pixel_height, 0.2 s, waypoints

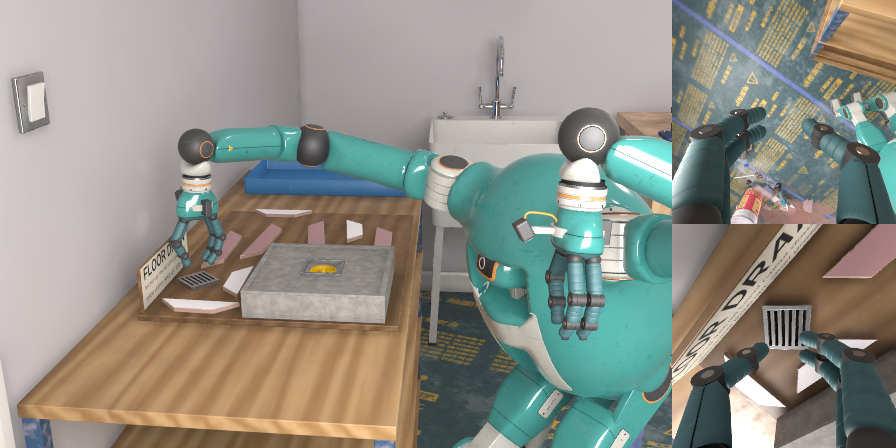R -298 557 1496, -6 100 -2, 75 6 65, 33, tips 0 -26 145, 12 25 147, -12 25 147. L 287 429 899, -8 99 -13, -9 12 99, 39, tips 0 29 145, 12 -28 147, -12 -28 147. Base. Camera 628, -1 31 95, 100 2 0

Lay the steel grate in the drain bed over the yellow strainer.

R195258067501503494499t500500500i500500500m500500500 L565319199500500500501t500501501i500500499m500499500 B500500500
